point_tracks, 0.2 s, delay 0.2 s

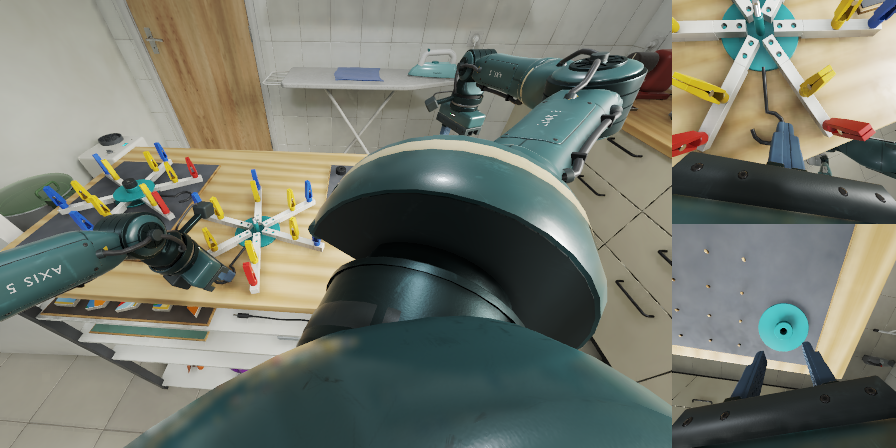R 309 -198 699, 0 70 71, -34 -67 66, 50. L -224 105 518, 23 43 87, 81 42 -42, 0. Base. Head -65 45. Camera 460, 0 -71 -70
0: (461.9, 106.8, 0.614)
1: (454.6, 157.7, 0.676)
2: (438.7, 145.6, 0.722)
10: (181.4, 255.8, 0.413)
11: (229.0, 276.5, 0.514)
12: (222.9, 271.6, 0.523)
base: (0.000, 0.000, 0.000)
head: (-1.128, 0.781)

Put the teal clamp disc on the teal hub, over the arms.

0: (451.2, 131.1, 0.655)
1: (445.3, 177.0, 0.717)
2: (430.7, 164.3, 0.763)
10: (182.6, 257.0, 0.416)
11: (229.6, 277.6, 0.517)
12: (223.5, 272.7, 0.525)
